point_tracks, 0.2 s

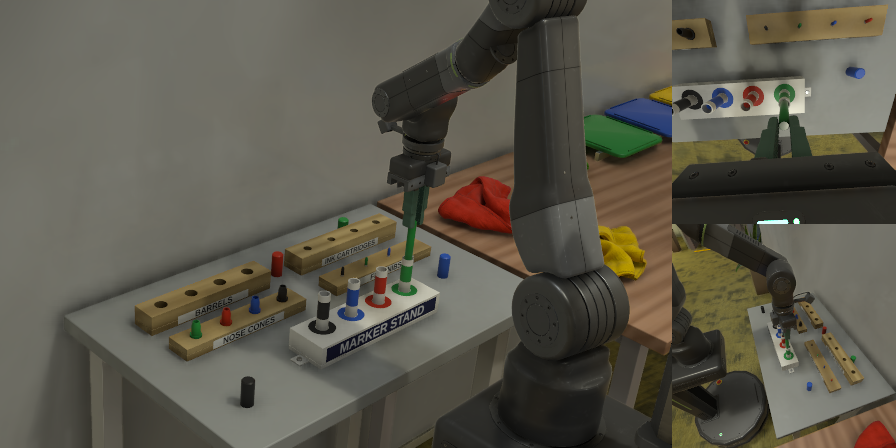R 133 -9 1792, -8 89 44, 69 -27 67, 13. Base. Camera 960, 8 -89 -44
0: (420.5, 153.2, 1.738)
1: (406.1, 220.1, 1.780)
2: (418.4, 215.0, 1.803)
base: (0.000, 0.000, 0.000)

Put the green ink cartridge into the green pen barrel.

0: (418.6, 167.2, 1.750)
1: (404.7, 233.2, 1.793)
2: (416.2, 228.2, 1.814)
